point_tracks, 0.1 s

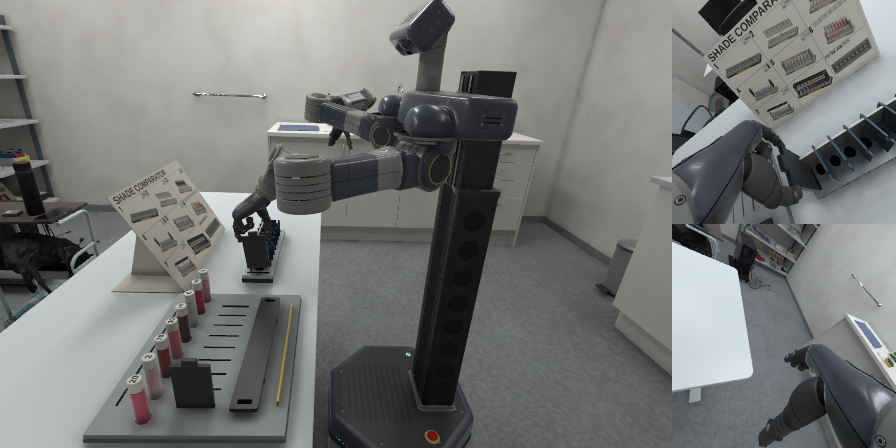R 20 -360 1612, -4 92 38, -78 -27 57, 96, tips 15 -12 123, 21 106 124, 4 106 125, -13 107 122, -28 104 102. L -226 35 964, 6 91 42, 100 -6 0, 39, tips 15 -10 125, 15 -83 126, 6 -45 63, -10 -43 56, -22 -42 51. Base. Camera 550, 4 -92 -38
0: (340.6, 116.9, 1.566)
1: (349.6, 146.1, 1.579)
2: (329.6, 142.5, 1.645)
3: (0.015, -0.012, 0.123)
4: (0.021, 0.106, 0.124)
5: (0.004, 0.106, 0.125)
6: (-0.013, 0.107, 0.122)
7: (-0.028, 0.104, 0.102)
10: (245.0, 194.5, 0.913)
11: (263.1, 235.1, 0.963)
12: (241.5, 236.5, 0.964)
13: (0.015, -0.010, 0.125)
14: (0.015, -0.083, 0.126)
15: (0.006, -0.045, 0.063)
16: (-0.010, -0.043, 0.056)
17: (-0.022, -0.042, 0.051)
base: (0.000, 0.000, 0.000)

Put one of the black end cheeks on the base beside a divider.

0: (340.5, 116.9, 1.566)
1: (349.5, 146.1, 1.579)
2: (329.6, 142.4, 1.645)
10: (245.0, 197.2, 0.916)
11: (260.2, 237.8, 0.967)
12: (244.3, 238.8, 0.967)
13: (0.016, -0.028, 0.123)
14: (0.017, -0.064, 0.124)
16: (-0.011, -0.042, 0.056)
